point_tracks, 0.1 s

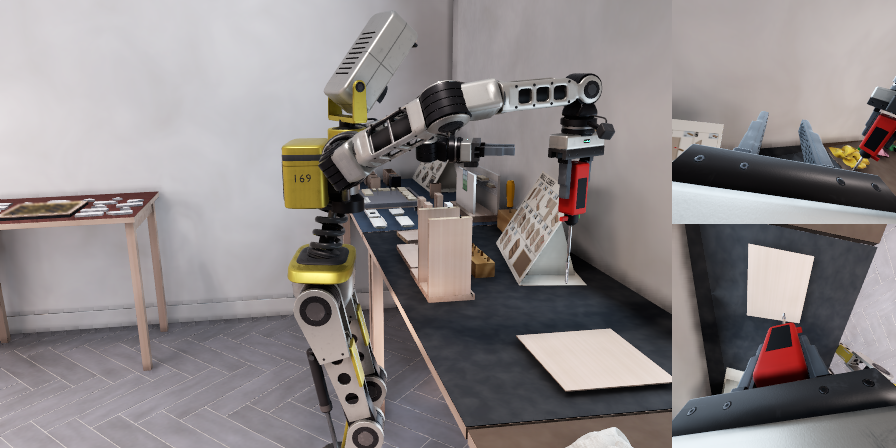R 496 -69 1245, 3 97 25, -89 14 -44, 42. L 442 -189 1514, 97 4 -25, -25 25 -93, 44. Base. Camera 1432, -3 -97 -25
0: (576.7, 132.4, 1.215)
1: (582.7, 188.4, 1.259)
2: (561.7, 191.9, 1.232)
10: (460.6, 148.2, 1.544)
11: (509.0, 150.4, 1.484)
12: (508.5, 147.0, 1.543)
base: (0.000, 0.000, 0.000)

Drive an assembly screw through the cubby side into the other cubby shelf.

0: (575.1, 131.5, 1.215)
1: (579.7, 187.7, 1.257)
2: (562.0, 190.7, 1.234)
10: (459.7, 148.0, 1.543)
11: (508.1, 150.0, 1.483)
12: (507.6, 146.6, 1.543)
base: (-0.024, -0.001, 0.032)
